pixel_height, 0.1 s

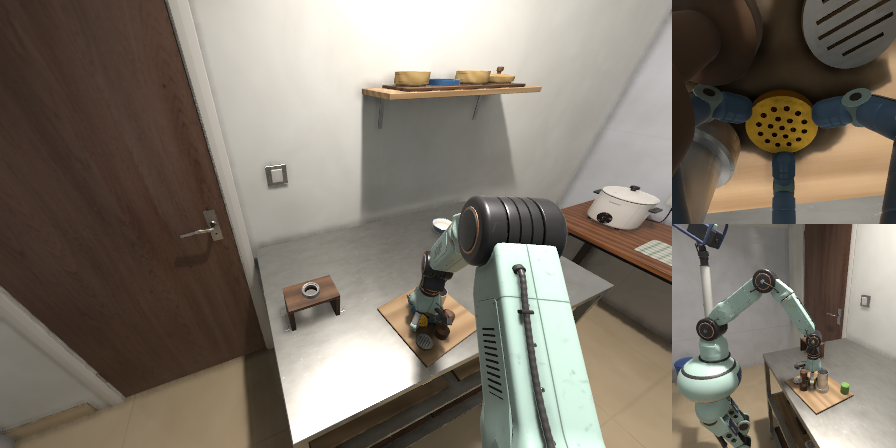R 280 719 494, -1 100 -1, -99 -1 16, 44, tips 0 -33 135, 25 15 131, -24 14 131. Base. Camera 733, 0 55 83, 100 0 0

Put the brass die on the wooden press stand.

R418319016500500501485t500508497i491495497m509495497
